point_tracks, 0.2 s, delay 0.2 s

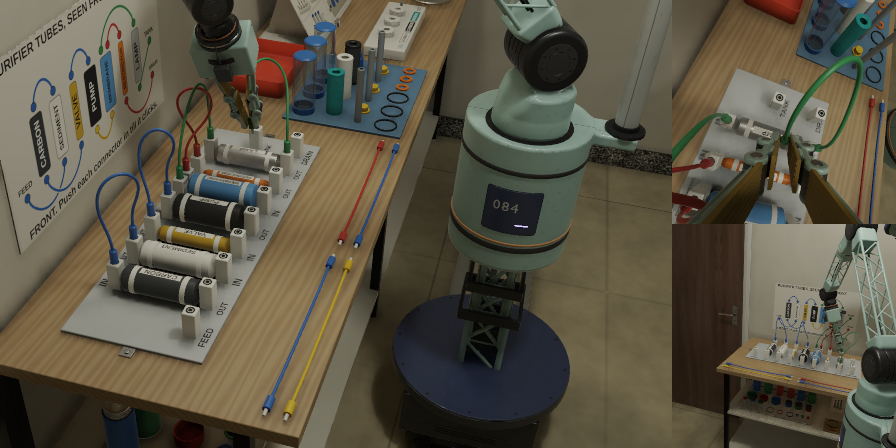R -192 -237 1866, 16 57 81, 99 -5 -16, 13. Base. Camera 1075, 5 -81 -59
0: (234.1, 77.0, 1.769)
1: (240.6, 116.0, 1.868)
2: (255.4, 114.9, 1.863)
base: (0.000, 0.000, 0.000)

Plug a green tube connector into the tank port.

0: (243.1, 78.2, 1.825)
1: (247.6, 106.3, 1.937)
2: (256.4, 107.1, 1.934)
